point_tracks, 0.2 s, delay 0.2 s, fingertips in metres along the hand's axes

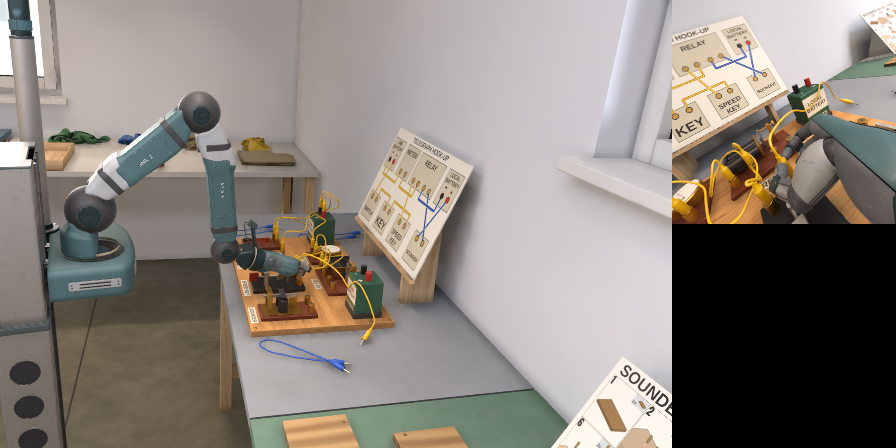R -96 121 1673, 44 19 88, 84 28 -47, 0, tips 18 35 105, 19 56 109, 7 44 63. Base. Camera 755, 7 -94 -33
0: (278.4, 260.6, 1.567)
1: (297.7, 265.1, 1.678)
2: (303.7, 267.4, 1.668)
3 thumb: (0.018, 0.035, 0.105)
4 index: (0.019, 0.056, 0.109)
5 middle: (0.007, 0.044, 0.063)
base: (0.000, 0.000, 0.000)

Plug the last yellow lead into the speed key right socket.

0: (276.7, 263.9, 1.567)
1: (297.3, 266.3, 1.677)
2: (303.0, 268.5, 1.667)
3 thumb: (0.019, 0.048, 0.098)
4 index: (0.022, 0.041, 0.099)
